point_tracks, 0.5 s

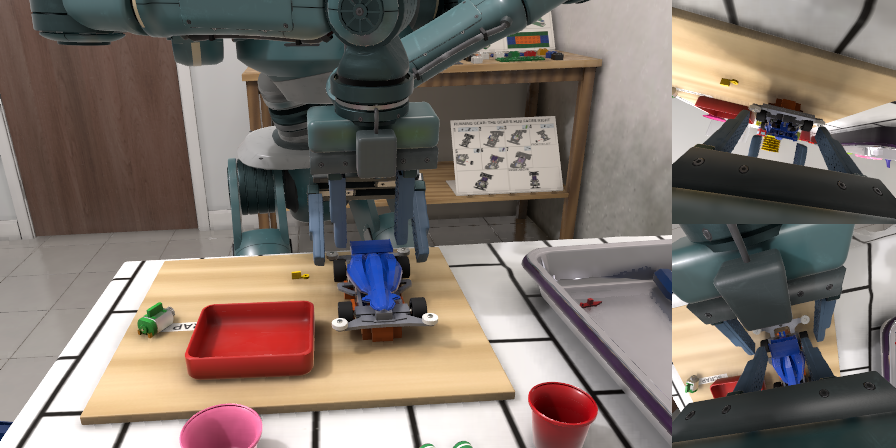R 34 7 549, 2 87 50, 100 -5 4, 48. L 35 26 570, 4 87 -49, 100 -3 3, 92. Base. Camera 283, -3 -93 -37
0: (370.6, 110.8, 0.490)
1: (335.0, 232.1, 0.548)
2: (404.3, 228.5, 0.551)
10: (361.5, 152.3, 0.628)
11: (424.8, 246.9, 0.571)
12: (313.8, 250.6, 0.568)
base: (0.000, 0.000, 0.000)

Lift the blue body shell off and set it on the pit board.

0: (370.7, 118.9, 0.492)
1: (335.2, 238.7, 0.551)
2: (404.2, 235.1, 0.553)
10: (362.7, 164.1, 0.625)
11: (426.4, 260.2, 0.566)
12: (314.6, 264.3, 0.564)
